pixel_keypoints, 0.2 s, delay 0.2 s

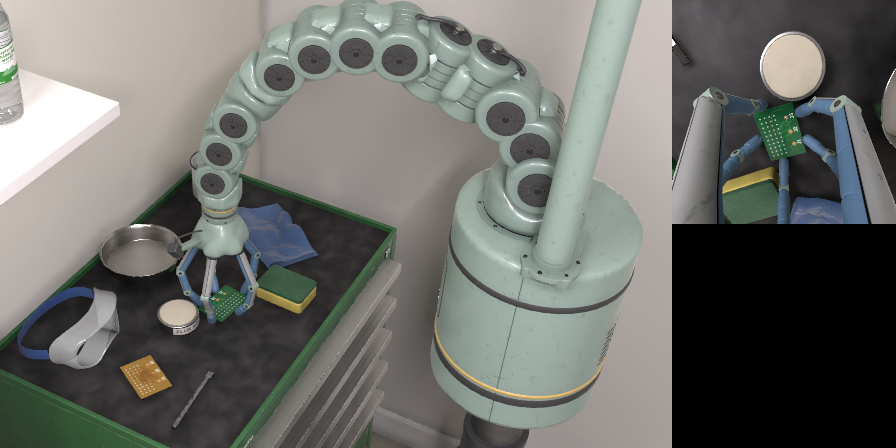R -206 137 1741, -6 78 62, 24 -59 77, 75, tips 0 -47 191, 34 -11 191, 20 28 191, -29 40 192, -36 -12 192. Camera 1212, 6 -78 -62

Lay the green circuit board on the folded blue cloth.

R385537500378635504392593496t500516498i487504496m492489496r511483497l515505496
